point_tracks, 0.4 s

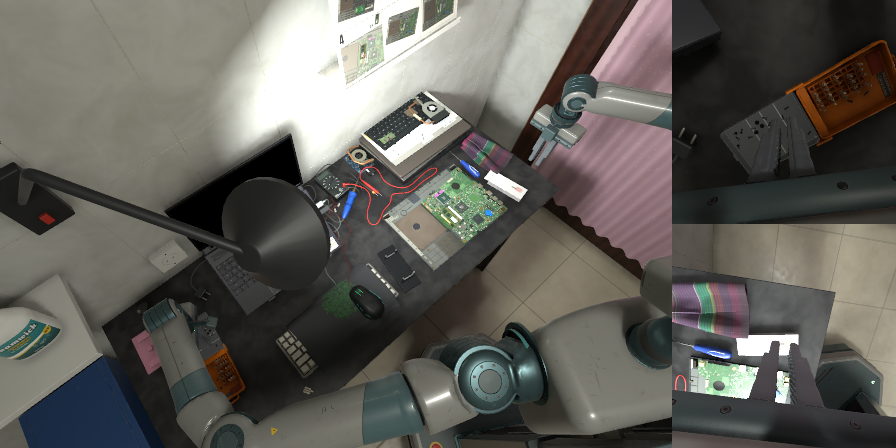R 613 -200 1186, 5 47 88, 64 66 -39, 13. L -365 332 1088, 6 47 88, 21 85 -48, 10. Base. Camera 1131, -5 -47 -88
0: (553.3, 130.6, 1.080)
1: (531.3, 154.1, 1.192)
2: (540.5, 160.6, 1.179)
10: (187.9, 331.7, 0.983)
11: (204.9, 346.8, 1.081)
12: (204.4, 336.3, 1.095)
base: (0.000, 0.000, 0.000)

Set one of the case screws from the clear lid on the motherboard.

0: (553.6, 130.5, 1.081)
1: (531.7, 154.1, 1.193)
2: (540.9, 160.6, 1.180)
10: (188.7, 331.6, 0.985)
11: (205.6, 346.8, 1.084)
12: (205.1, 336.1, 1.098)
